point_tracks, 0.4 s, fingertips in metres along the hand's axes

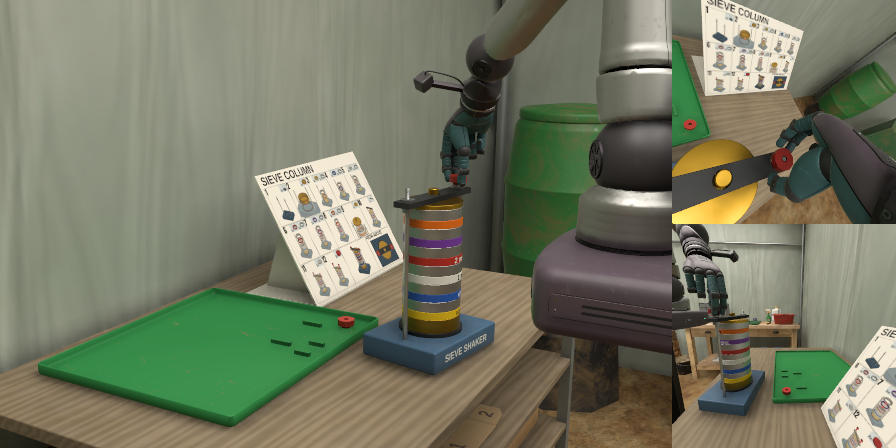R 215 -85 1448, 1 98 21, -14 -21 97, 37, tips 15 21 124, 24 73 125, 6 72 126, -10 41 65, -21 40 59. Base. Camera 551, 0 -97 -23
0: (458.2, 106.6, 1.423)
1: (461.0, 177.5, 1.421)
2: (452.0, 172.6, 1.475)
3 thumb: (0.015, 0.021, 0.124)
4 index: (0.024, 0.073, 0.125)
5 middle: (0.006, 0.072, 0.126)
6 ring: (-0.010, 0.041, 0.065)
7 little: (-0.021, 0.040, 0.059)
base: (0.000, 0.000, 0.000)

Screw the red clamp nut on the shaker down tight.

0: (458.7, 106.7, 1.423)
1: (468.8, 177.0, 1.428)
2: (445.1, 173.0, 1.471)
7 little: (-0.021, 0.039, 0.060)
